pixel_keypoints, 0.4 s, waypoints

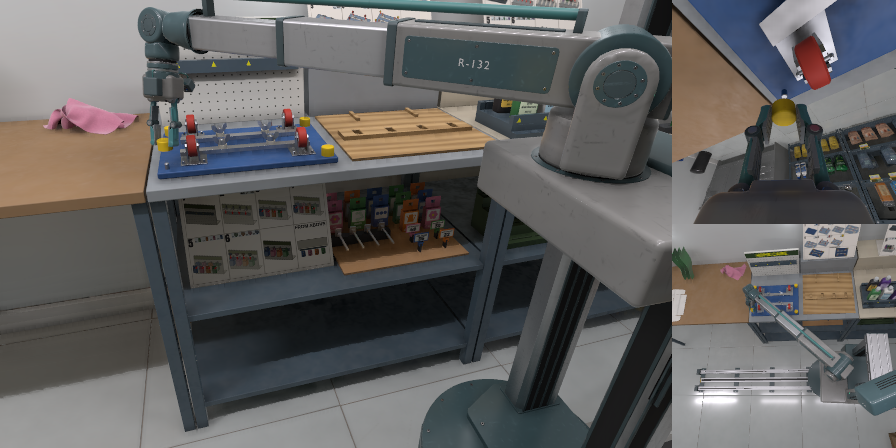R -379 -188 979, -7 96 25, 97 13 -20, 30. Base. Camera 1202, 1 -87 -49

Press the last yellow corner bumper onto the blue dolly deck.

R328299503325381500333382506 B499500500
